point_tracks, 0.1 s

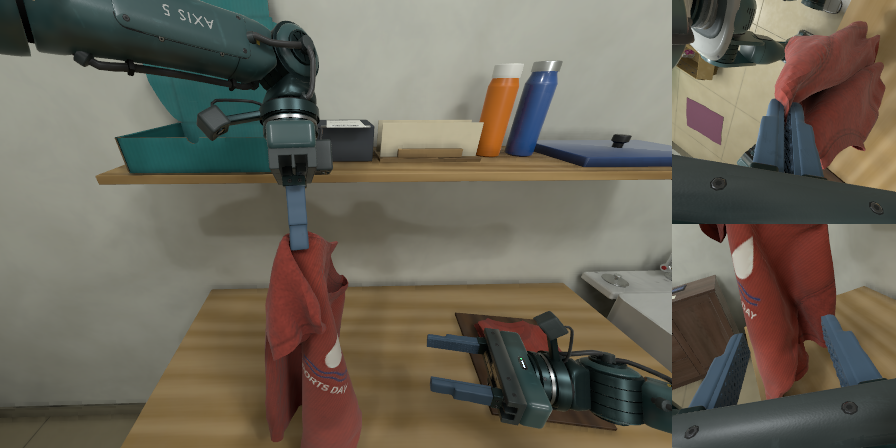R 151 206 383, -97 -3 25, 24 -46 86, 60. L -44 18 305, 7 100 2, -15 -1 99, 3. Base. Head 0 28. Camera 1443, 0 -88 -47
0: (528.7, 375.1, 0.353)
1: (439.0, 387.6, 0.349)
2: (433.5, 338.0, 0.417)
10: (290.5, 136.9, 0.302)
11: (298.2, 237.4, 0.316)
12: (298.2, 238.8, 0.293)
base: (0.000, 0.000, 0.000)
head: (0.002, 0.490)

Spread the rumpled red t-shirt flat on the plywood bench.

0: (528.5, 374.7, 0.353)
1: (438.7, 387.2, 0.349)
2: (433.3, 337.7, 0.417)
10: (290.4, 136.8, 0.302)
11: (298.1, 237.3, 0.317)
12: (298.2, 238.8, 0.292)
